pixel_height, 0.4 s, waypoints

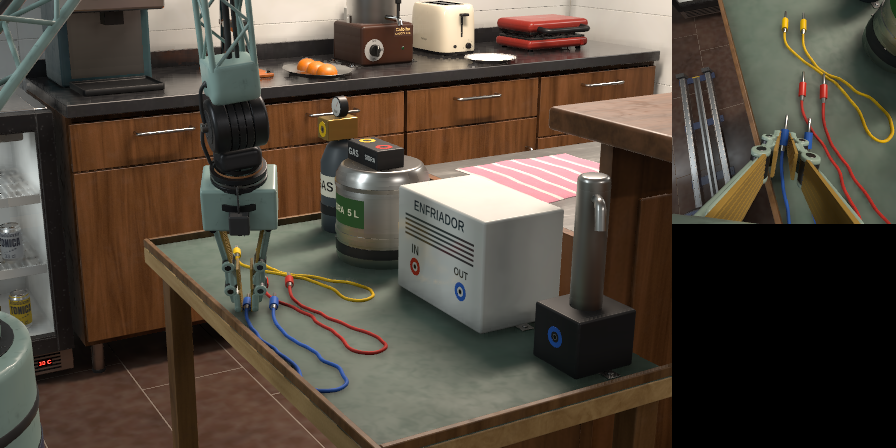R -158 623 1596, -1 95 31, 100 0 3, 14. Camera 651, 0 30 95, 100 1 0

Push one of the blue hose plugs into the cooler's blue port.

R246285046501501499486
